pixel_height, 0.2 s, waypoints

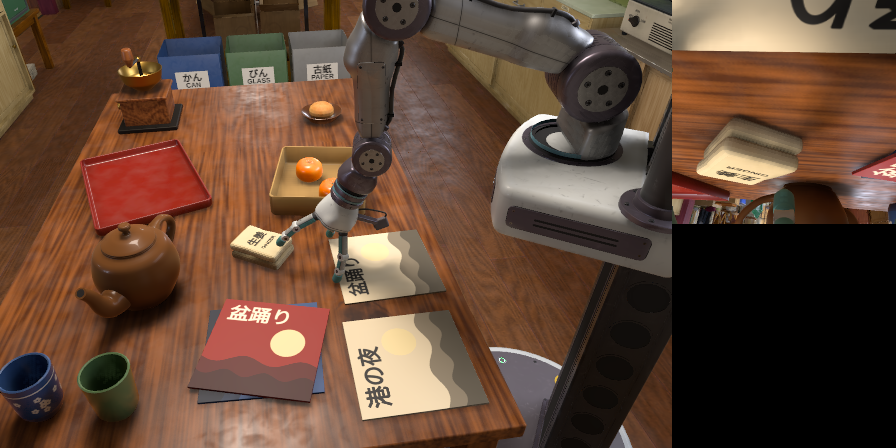R -44 604 736, -42 91 3, -36 -13 -92, 119, tips 0 -68 123, 59 34 123, -60 34 123. Camera 636, -1 60 80, 100 1 0

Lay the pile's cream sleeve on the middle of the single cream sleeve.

R326242031500506500500t500500500i500500500m500500500
